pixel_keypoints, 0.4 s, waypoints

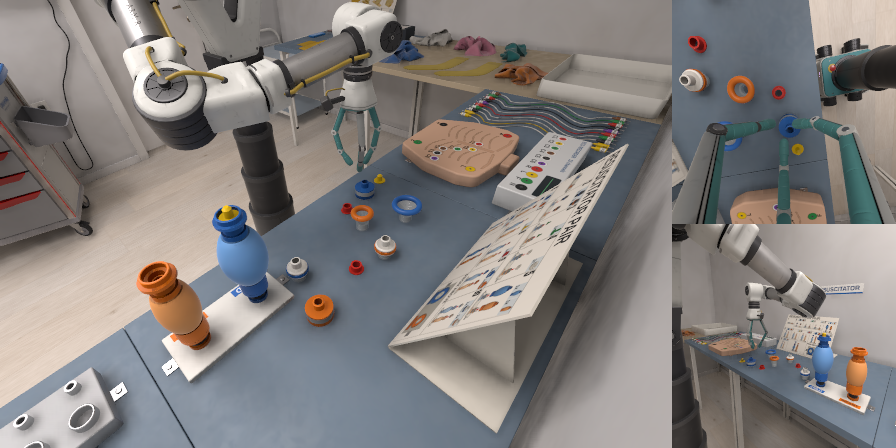R 56 -153 791, 5 74 67, -9 -66 74, 29, tips 0 -21 199, 18 11 199, -18 10 199. Base. Camera 540, -6 -74 -67

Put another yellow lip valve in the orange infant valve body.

R543352640544419627540404627t500500500i500500500m501500500 B500500500
